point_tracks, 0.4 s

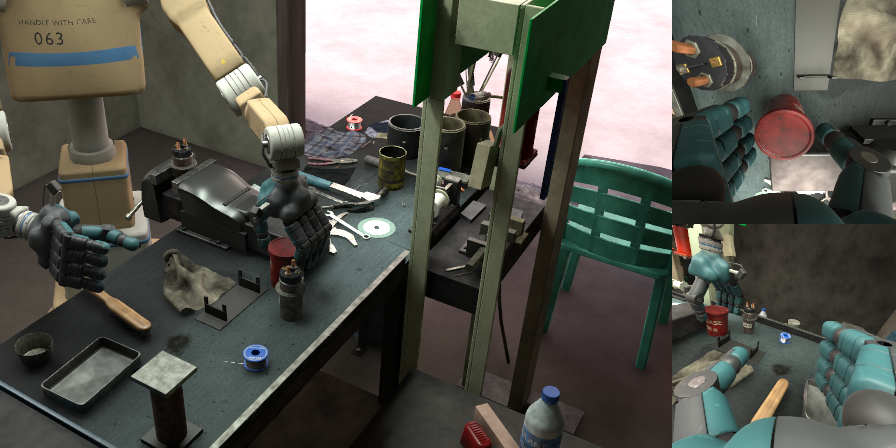R -457 62 1608, 94 30 -16, -26 32 -91, 104, tips 0 -67 180, 43 63 184, 14 63 184, -14 63 184, -43 63 184. L -112 53 1785, -1 85 53, -85 -29 44, 93, tips 0 61 180, 43 -58 184, 14 -58 184, -14 -58 184, -43 -58 184. Camera 1094, 2 -85 -53
0: (59.0, 235.5, 1.627)
1: (126.1, 242.9, 1.665)
2: (94.8, 264.5, 1.551)
3: (0.000, -0.067, 0.180)
4: (0.043, 0.063, 0.184)
5: (0.014, 0.063, 0.184)
6: (-0.014, 0.063, 0.184)
7: (-0.043, 0.063, 0.184)
10: (284.7, 200.8, 1.721)
11: (265.4, 238.8, 1.810)
12: (306.6, 254.0, 1.760)
13: (0.000, 0.061, 0.180)
14: (0.043, -0.058, 0.184)
15: (0.014, -0.058, 0.184)
16: (-0.014, -0.058, 0.184)
17: (-0.043, -0.058, 0.184)

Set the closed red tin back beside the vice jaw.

0: (59.0, 235.5, 1.627)
1: (126.2, 242.8, 1.665)
2: (94.6, 264.5, 1.551)
3: (0.000, -0.068, 0.180)
4: (0.043, 0.064, 0.183)
5: (0.014, 0.064, 0.183)
6: (-0.014, 0.064, 0.183)
7: (-0.043, 0.064, 0.183)
10: (284.2, 178.1, 1.690)
11: (264.5, 217.8, 1.780)
12: (306.6, 232.8, 1.730)
13: (0.000, 0.062, 0.180)
14: (0.043, -0.059, 0.184)
15: (0.014, -0.059, 0.184)
16: (-0.014, -0.059, 0.184)
17: (-0.043, -0.059, 0.184)
